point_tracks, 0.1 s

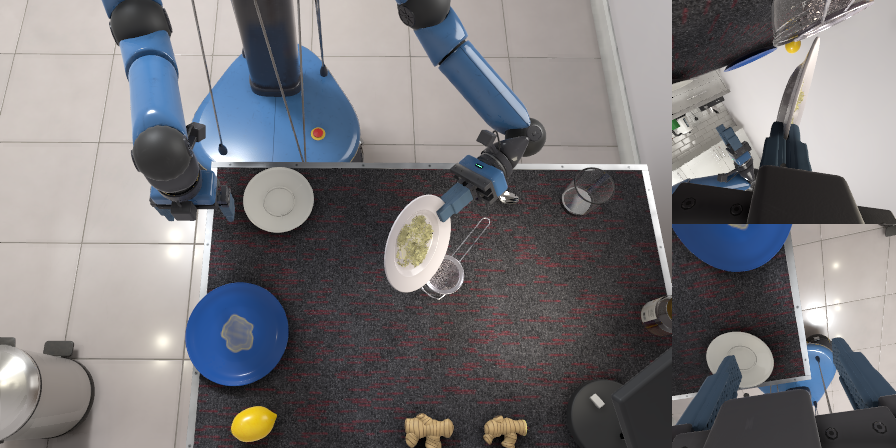R -237 -22 941, -1 33 94, -100 -1 0, 94. L 199 -23 1012, -75 65 -13, 51 44 -74, 4. Camera 1076, 0 -33 -94
0: (181.2, 183.1, 0.828)
1: (231.9, 210.9, 0.942)
2: (166.7, 210.5, 0.941)
10: (486.3, 170.1, 1.028)
11: (444.8, 213.4, 1.004)
12: (436.7, 208.1, 1.021)

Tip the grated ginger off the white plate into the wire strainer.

0: (181.0, 182.7, 0.828)
1: (231.8, 210.6, 0.942)
2: (166.5, 210.2, 0.941)
10: (487.2, 170.3, 1.026)
11: (445.9, 213.6, 1.002)
12: (438.6, 208.7, 1.015)
